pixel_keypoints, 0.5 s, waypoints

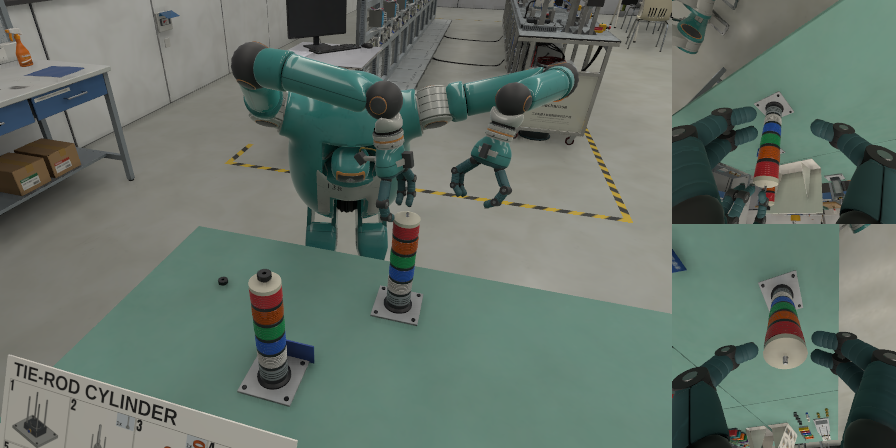R 131 -28 944, 17 87 46, 50 -48 72, 55, tips 0 -36 136, 12 36 135, -12 36 137. L 319 -55 1033, -27 91 32, 64 42 -64, 55, tips 0 36 134, 12 -36 135, -12 -35 135. Base. Camera 746, 1 -84 -54

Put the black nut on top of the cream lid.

R468423557472509554481482565t500498500i500501501m500499500 L655389500t500500500i500500500m500500500
